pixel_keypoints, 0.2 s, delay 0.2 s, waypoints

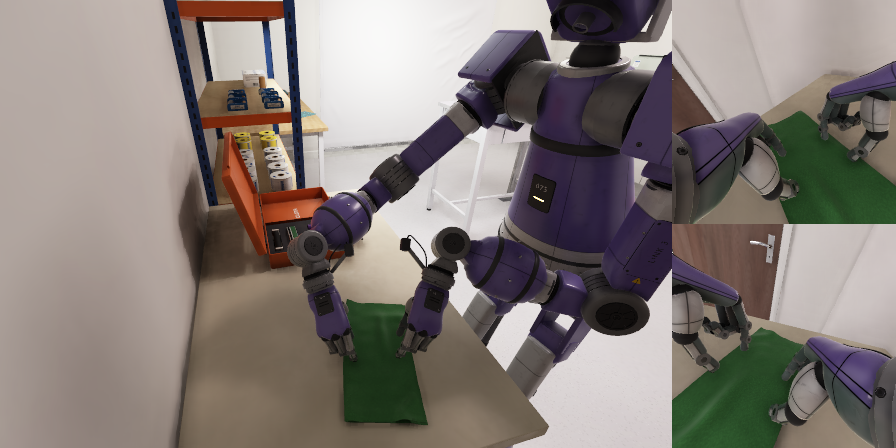R 32 254 706, 35 79 50, 9 50 -86, 25, tips 15 19 124, 15 74 125, 6 44 74, -10 40 66. L 132 241 692, -33 79 52, 18 -49 85, 25, tips 15 -19 125, 15 -75 126, 6 -44 74, -10 -40 66. Base. Camera 599, -1 -86 -50

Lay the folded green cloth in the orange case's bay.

R494629508513674503516696511t500500500i500500500m500500499r500500500 L588627530561673521562696530t500500500i500501499m500500500r500500499 B500500500
